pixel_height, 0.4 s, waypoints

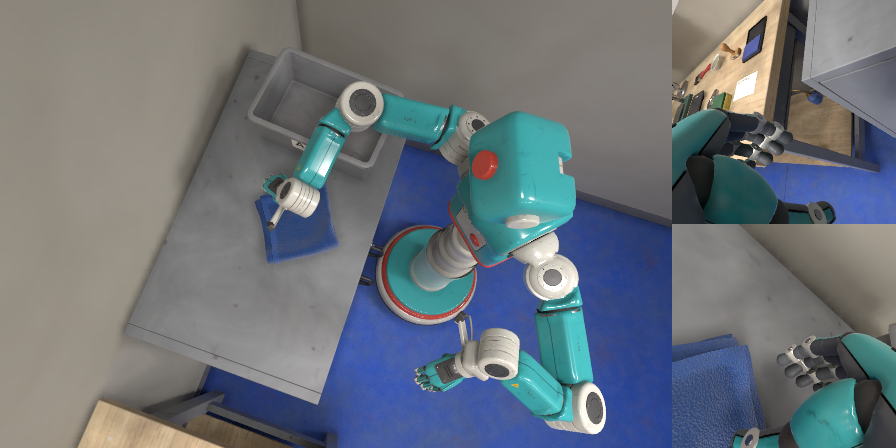R -131 960 305, 2 100 -4, -70 4 72, 47, tips 10 3 82, 13 60 83, 2 59 83, -8 59 80, -18 60 72. L 173 883 -40, 1 100 0, 90 -1 43, 43, tips 10 -4 82, 14 -58 83, 2 -57 83, -8 -58 80, -18 -59 72. Camera 1033, 0 97 25, 100 0 0

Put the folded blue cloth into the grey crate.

R270200063496457499491t500505500i500494500m500495500r500494500l500495500 L432365151500500500501t500500500i500500500m500501500r500500500l500500500
